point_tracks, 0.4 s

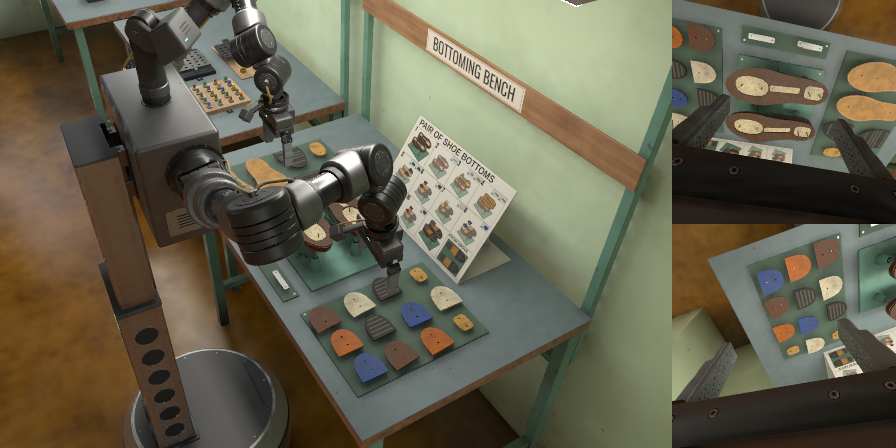R 84 86 1331, 0 63 78, -43 -70 57, 110. L -146 -188 1634, 0 75 66, -46 -59 67, 110. Base. Camera 1315, 0 -75 -66
0: (378.8, 228.4, 1.238)
1: (391.0, 288.8, 1.295)
2: (361.3, 242.2, 1.368)
10: (274.2, 107.1, 1.556)
11: (267.1, 135.7, 1.678)
12: (287.5, 162.0, 1.591)
base: (0.000, 0.000, 0.000)

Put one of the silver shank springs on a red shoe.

0: (373.4, 256.2, 1.267)
1: (384.9, 307.3, 1.343)
2: (352.5, 258.6, 1.398)
10: (274.1, 107.1, 1.556)
11: (267.0, 135.8, 1.678)
12: (287.4, 162.0, 1.591)
